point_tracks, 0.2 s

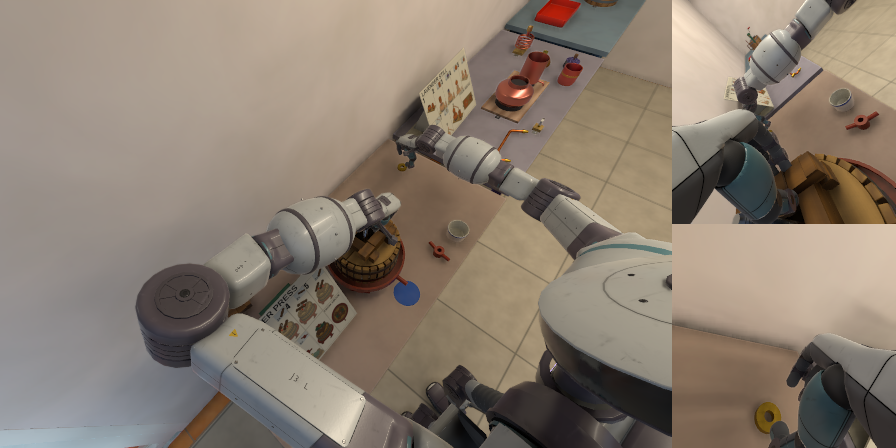R 310 -295 1399, 4 49 87, -33 -81 48, 33, tips 23 21 138, 23 95 140, 8 54 93. L 141 -6 981, -7 42 90, -63 68 -37, 24, tips 22 -36 153, 30 -80 154, 6 -80 155. Base. Camera 1104, -6 -53 -85
0: (407.2, 139.0, 1.295)
1: (405.6, 162.4, 1.386)
2: (400.5, 154.1, 1.411)
3: (0.023, 0.021, 0.138)
4: (0.023, 0.095, 0.140)
5: (0.008, 0.054, 0.093)
10: (387.5, 203.2, 0.873)
11: (375.1, 226.0, 0.973)
12: (383.1, 216.6, 0.990)
13: (0.022, -0.036, 0.153)
14: (0.030, -0.080, 0.154)
15: (0.006, -0.080, 0.155)
base: (0.000, 0.000, 0.000)

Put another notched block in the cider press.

0: (407.2, 138.9, 1.295)
1: (405.6, 162.4, 1.386)
2: (400.4, 154.1, 1.412)
3: (0.023, 0.021, 0.139)
4: (0.024, 0.095, 0.139)
5: (0.009, 0.054, 0.094)
10: (387.5, 203.5, 0.874)
11: (375.0, 226.2, 0.974)
12: (383.0, 216.7, 0.991)
13: (0.022, -0.035, 0.153)
14: (0.030, -0.081, 0.154)
15: (0.006, -0.081, 0.155)
